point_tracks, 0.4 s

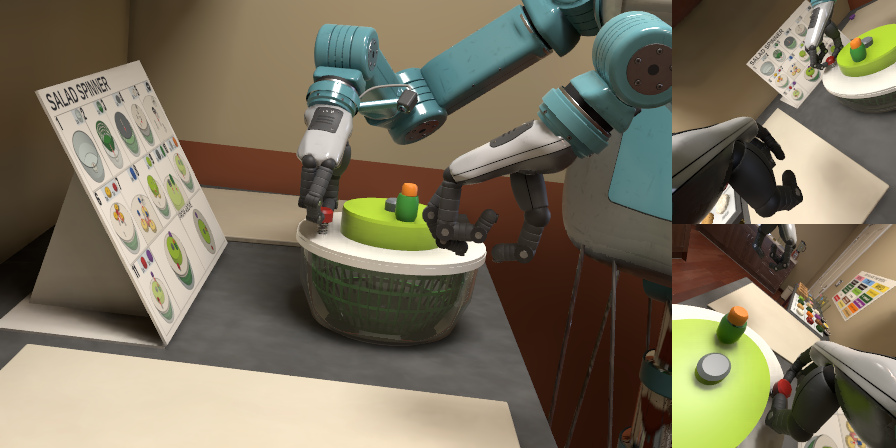R -19 -2 1111, -10 96 25, -26 21 -94, 9, tips 18 30 106, 18 63 108, 6 45 63. L 127 35 835, -11 96 25, 97 16 -20, 10, tips 18 -29 107, 18 -65 108, 7 -44 74. Base. Camera 402, 11 -96 -25
0: (328.9, 121.6, 1.081)
1: (322.0, 218.9, 1.125)
2: (315.1, 224.1, 1.097)
3: (0.018, 0.030, 0.106)
4: (0.018, 0.063, 0.108)
5: (0.006, 0.045, 0.063)
10: (497.4, 129.2, 0.805)
11: (493.8, 264.6, 0.832)
12: (460.5, 259.0, 0.838)
13: (0.018, -0.029, 0.107)
14: (0.018, -0.065, 0.108)
15: (0.007, -0.044, 0.074)
base: (0.000, 0.000, 0.000)

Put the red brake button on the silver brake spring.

0: (328.6, 124.3, 1.082)
1: (320.6, 222.2, 1.121)
2: (315.8, 225.8, 1.103)
3: (0.017, 0.033, 0.105)
4: (0.019, 0.056, 0.105)
10: (497.3, 129.2, 0.805)
11: (493.7, 264.6, 0.832)
12: (460.4, 259.0, 0.838)
13: (0.018, -0.030, 0.107)
